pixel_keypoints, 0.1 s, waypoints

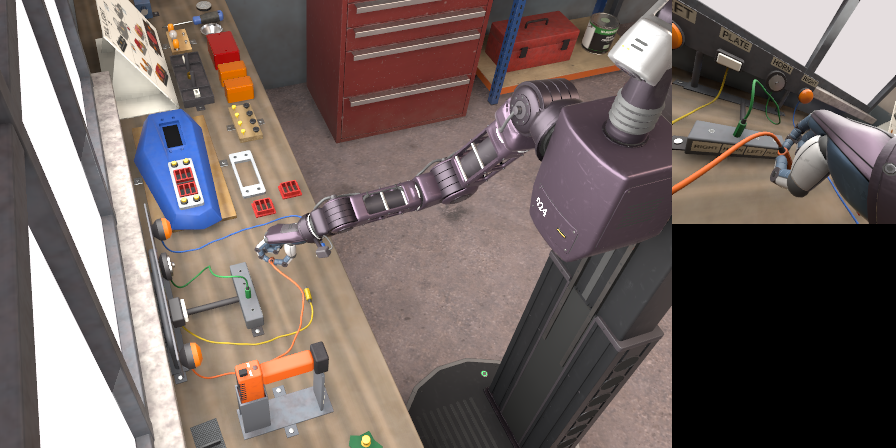R -144 85 1416, -34 74 57, -93 -36 -9, 2, tips 15 28 90, 15 49 91, 6 38 53, -9 35 47, -18 35 43. Base. Camera 2039, 3 -66 -75

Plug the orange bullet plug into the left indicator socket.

R447494508429564489422560491t500506497i501493497m500500500r500500500l501499500 B500500500
